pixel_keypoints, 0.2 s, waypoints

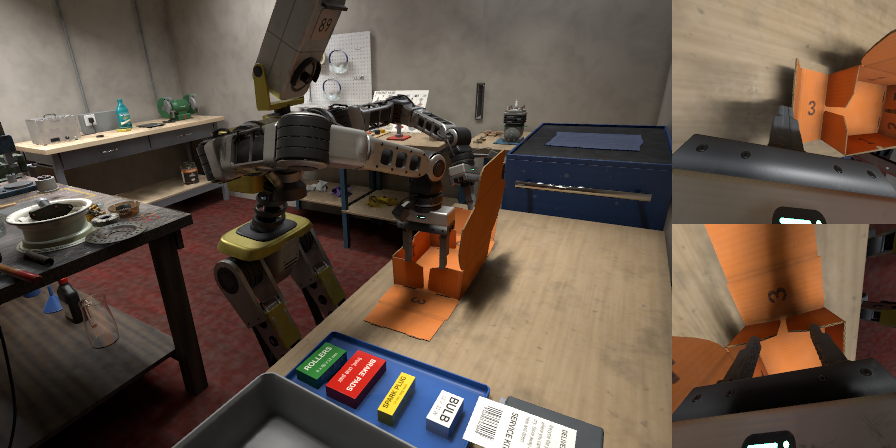R 197 76 908, 7 93 37, -83 -15 54, 69. L 392 -48 1188, 17 98 -10, -65 3 -76, 0. Base. Camera 508, -6 -93 -37

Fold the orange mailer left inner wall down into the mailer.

R588480502608563501567549504 L628409488633468475636470475 B500500500
